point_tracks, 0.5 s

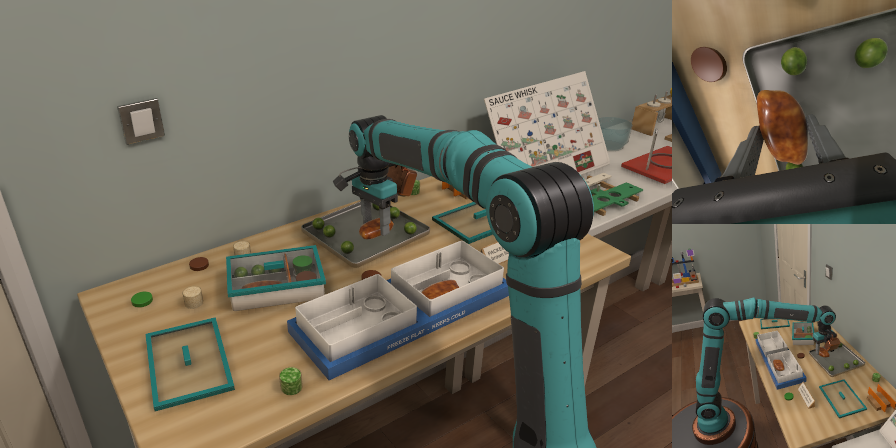R 95 3 1455, 8 88 47, -60 -34 73, 54. Base. Camera 812, -4 -86 -51
0: (372.6, 178.3, 1.398)
1: (385.3, 229.6, 1.428)
2: (365.2, 219.2, 1.481)
base: (0.000, 0.000, 0.000)

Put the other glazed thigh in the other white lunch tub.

0: (359.5, 192.6, 1.254)
1: (373.8, 249.8, 1.280)
2: (353.6, 238.1, 1.335)
